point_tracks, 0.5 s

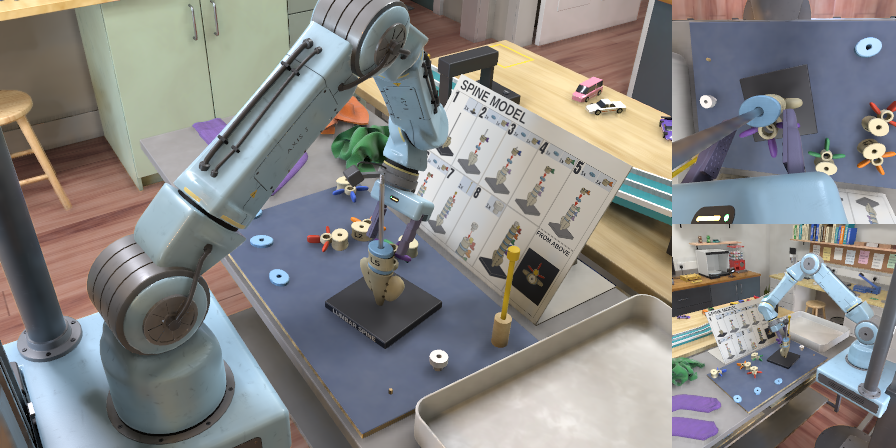R 67 14 1197, -36 91 22, -69 -41 60, 57. Base. Camera 871, -2 -82 -58
0: (401.2, 165.6, 1.171)
1: (391.2, 240.6, 1.174)
2: (358.6, 221.7, 1.220)
base: (0.000, 0.000, 0.000)

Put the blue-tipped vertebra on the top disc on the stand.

0: (417.9, 139.2, 1.229)
1: (394.6, 207.5, 1.241)
2: (375.2, 186.0, 1.298)
